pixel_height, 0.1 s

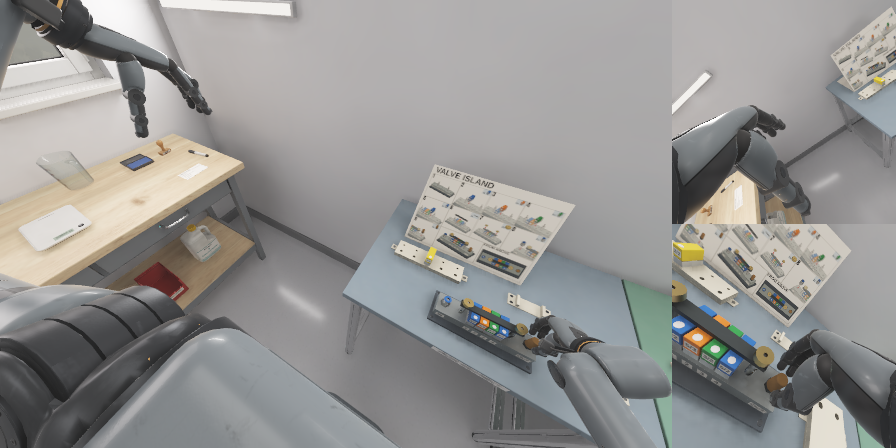R 527 638 172, 0 100 0, 53 0 85, 31, tips 16 23 124, 26 70 125, 6 71 125, -13 40 67. L -295 168 420, 0 100 0, -51 0 -86, 96, tips 17 13 122, 29 -106 123, 6 -107 125, -18 -107 121. Base. Camera 720, 0 73 68, 100 0 0

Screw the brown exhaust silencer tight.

R537340084500500500501t500500500i500500500m500500500r500500500 B500500500
